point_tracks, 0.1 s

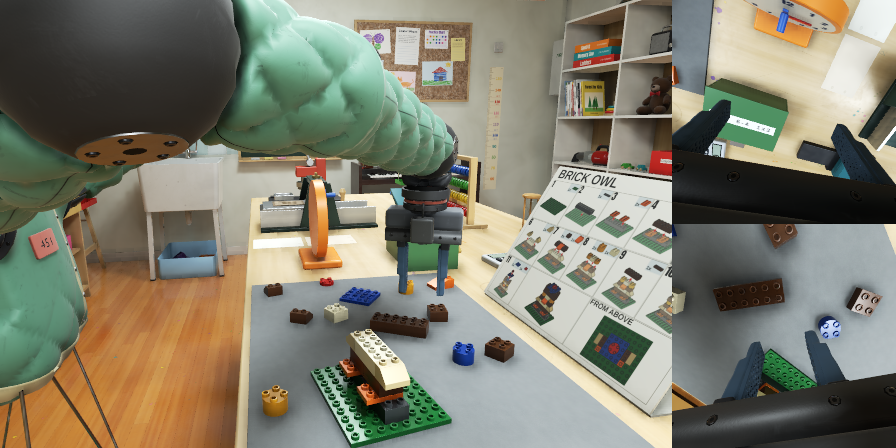R 133 94 704, 0 98 22, 96 5 -26, 45. L 72 -202 1188, 1 98 22, -26 -21 94, 110. Camera 358, -1 -98 -22
0: (423.8, 207.8, 0.678)
1: (399.6, 282.3, 0.712)
2: (442.4, 286.0, 0.695)
10: (362.7, 97.9, 1.162)
11: (355.0, 144.3, 1.249)
12: (370.7, 146.9, 1.127)

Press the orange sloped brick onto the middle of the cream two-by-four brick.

0: (430.3, 208.2, 0.744)
1: (409.3, 275.1, 0.785)
2: (447.1, 280.8, 0.756)
10: (362.5, 98.1, 1.162)
11: (354.9, 144.4, 1.250)
12: (370.5, 147.0, 1.128)
